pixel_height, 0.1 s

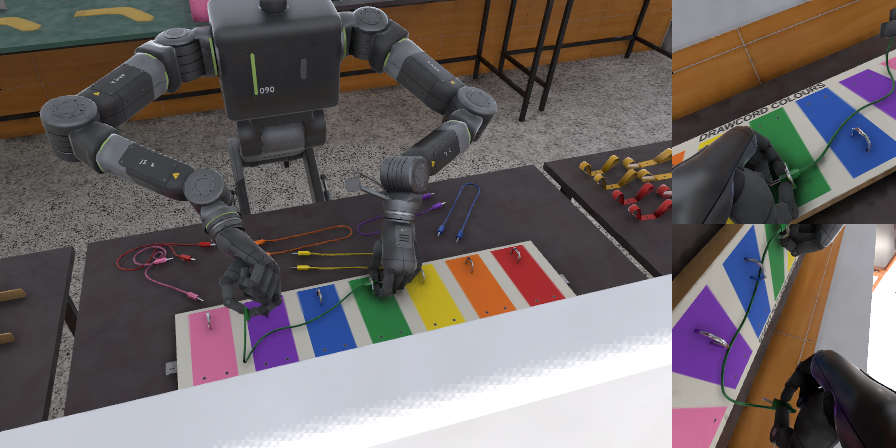R -149 640 528, -15 49 -86, 99 0 -17, 0, tips 17 34 107, 19 55 108, 7 44 66, -10 41 60, -21 41 54. L 63 729 666, -34 94 -8, -23 0 97, 1, tips 18 -34 106, 19 -56 108, 7 -43 69, -10 -41 61, -22 -40 55. Base. Camera 748, -1 65 76, 100 1 0

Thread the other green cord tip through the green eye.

R246316108500500500501t500502499i500496497m500500501r500500500l500500500 L375287021500500499499t500497499i501504498m500500498r500499499l500500500 B500500500
